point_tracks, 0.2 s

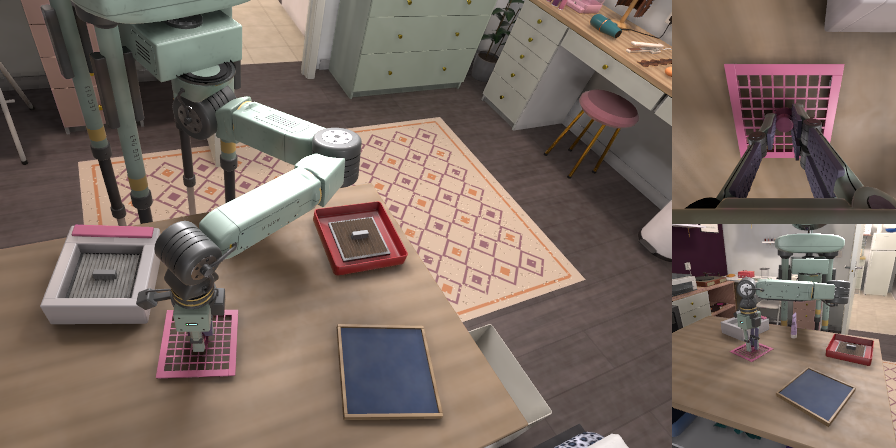R -247 203 804, -16 66 73, -10 -75 66, 19. Base. Camera 790, 16 -66 -73
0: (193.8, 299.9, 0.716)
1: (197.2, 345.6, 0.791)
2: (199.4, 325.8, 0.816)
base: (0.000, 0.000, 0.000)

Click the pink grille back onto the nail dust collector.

0: (192.8, 294.7, 0.706)
1: (196.9, 336.6, 0.787)
2: (198.0, 326.3, 0.800)
